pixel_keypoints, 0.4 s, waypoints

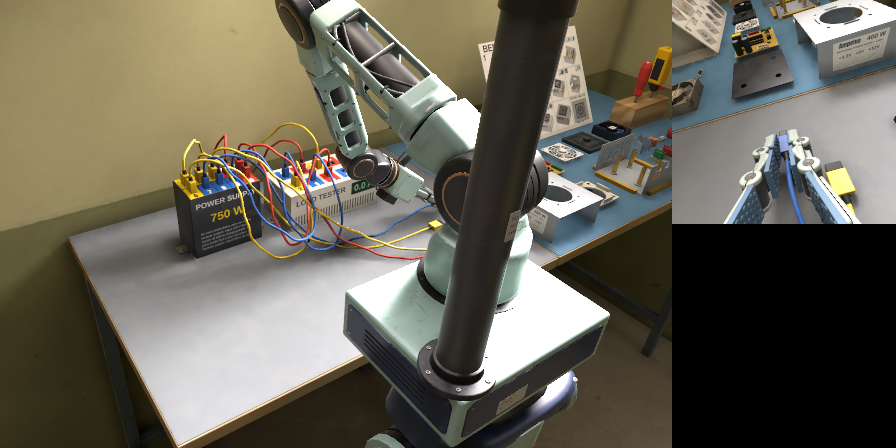R 226 -56 1323, 66 26 70, 54 49 -69, 11. Base. Camera 717, 4 -83 -55

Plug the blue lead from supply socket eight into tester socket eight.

R549362460561418460567424466 B500500500
